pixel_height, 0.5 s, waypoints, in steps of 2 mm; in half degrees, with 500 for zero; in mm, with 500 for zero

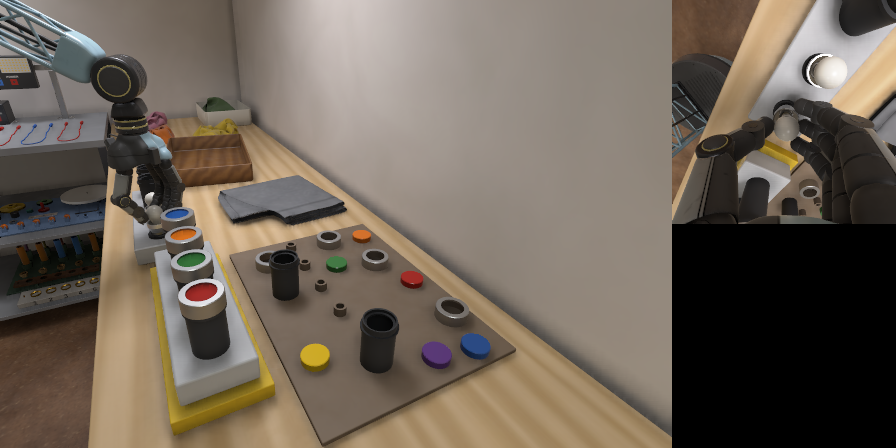R -406 370 761, 1 100 0, 54 -1 84, 31, tips 0 -25 176, 30 22 178, 0 29 179, -30 21 178. Camera 1279, 1 46 89, 100 -2 0

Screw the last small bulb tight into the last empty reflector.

R151209454500499500499t500498500i500500500m500498500r500501500
